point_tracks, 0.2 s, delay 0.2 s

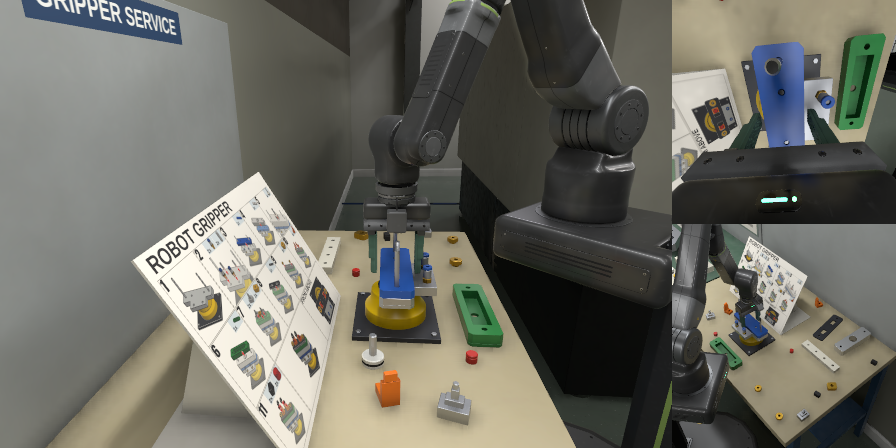R 107 74 754, 3 95 32, 99 0 -12, 66. Base. Camera 1201, -3 -95 -32
0: (395.3, 199.7, 0.716)
1: (370.6, 263.8, 0.759)
2: (418.8, 264.5, 0.749)
base: (0.000, 0.000, 0.000)

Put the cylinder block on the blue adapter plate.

0: (374.6, 179.0, 0.743)
1: (352.3, 240.8, 0.792)
2: (398.0, 243.6, 0.770)
